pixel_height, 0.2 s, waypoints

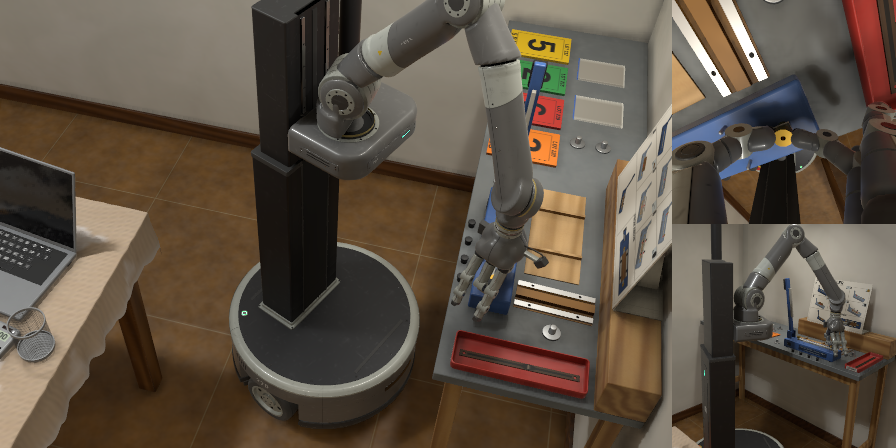R 388 1424 1135, 0 100 0, -68 0 -73, 15, tips 0 -21 157, 30 102 174, 0 17 159, -30 99 175. Base. Camera 1495, 2 74 67, 100 -2 0

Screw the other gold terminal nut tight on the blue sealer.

R493280072499530501502t500498500i500501499m500502500r500500500 B500500500
